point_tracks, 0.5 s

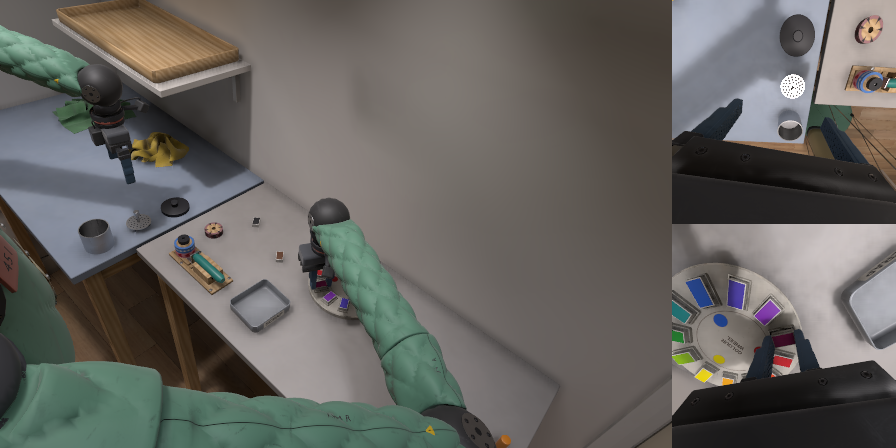R -37 141 1060, -10 73 67, -95 13 -29, 29. L -530 -143 1077, -11 74 67, 61 58 -54, 110. Camera 853, 10 -74 -67
0: (324.2, 246.7, 0.979)
1: (329.5, 279.4, 1.067)
2: (310.2, 282.8, 1.053)
10: (108.8, 121.4, 0.997)
11: (129.9, 178.6, 1.042)
12: (111.5, 152.0, 1.112)

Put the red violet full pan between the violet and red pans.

0: (324.2, 248.2, 0.982)
1: (332.4, 280.2, 1.072)
2: (307.3, 284.7, 1.053)
